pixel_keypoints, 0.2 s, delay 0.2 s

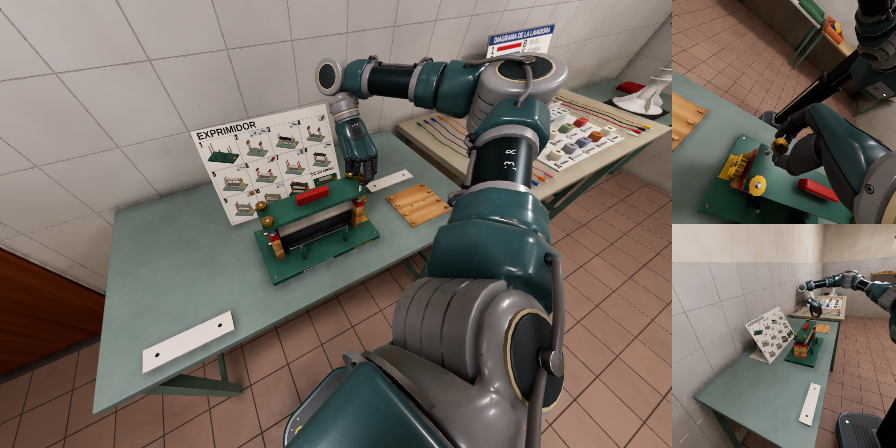R 66 -124 576, 4 60 80, 42 71 -56, 19, tips 14 28 125, 24 62 126, 6 61 125, -10 43 56, -22 42 51. Base. Head -43 52. Camera 605, 0 -62 -79

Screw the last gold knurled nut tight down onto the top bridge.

R528366517522425508526434523t503517495i498489497m501494497r500500500l500500500 B500500500
